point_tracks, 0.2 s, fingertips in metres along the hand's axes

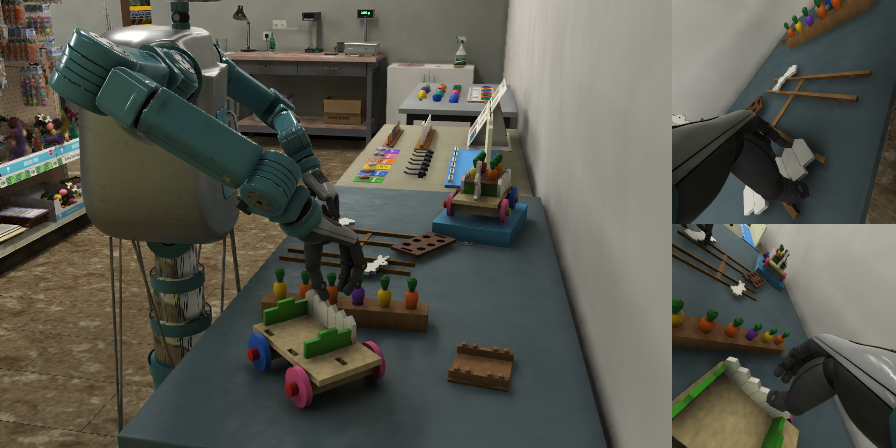R -2 101 1038, 6 95 32, 81 -23 54, 22, tips 15 28 124, 24 65 125, 7 66 125. L -33 4 1638, 0 95 32, -76 -21 62, 42, tips 15 -8 124, 15 -86 125, 6 -43 74. Base. Camera 1403, 0 -95 -32
0: (329.2, 214.6, 0.999)
1: (322.6, 291.6, 1.026)
2: (344.6, 284.0, 1.049)
3 thumb: (0.015, 0.028, 0.124)
4 index: (0.024, 0.065, 0.125)
5 middle: (0.007, 0.066, 0.125)
10: (321.2, 177.5, 1.599)
11: (312.5, 222.2, 1.657)
12: (331.2, 227.5, 1.618)
13 thumb: (0.015, -0.008, 0.124)
14 index: (0.015, -0.086, 0.125)
15 middle: (0.006, -0.043, 0.074)
base: (0.000, 0.000, 0.000)

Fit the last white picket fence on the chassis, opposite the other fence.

0: (329.2, 214.9, 0.999)
1: (322.6, 291.9, 1.026)
2: (344.6, 284.2, 1.049)
4 index: (0.023, 0.065, 0.125)
5 middle: (0.008, 0.066, 0.125)
10: (321.2, 179.3, 1.601)
11: (312.5, 223.9, 1.658)
12: (331.2, 229.2, 1.620)
13 thumb: (0.015, -0.007, 0.124)
15 middle: (0.006, -0.043, 0.073)
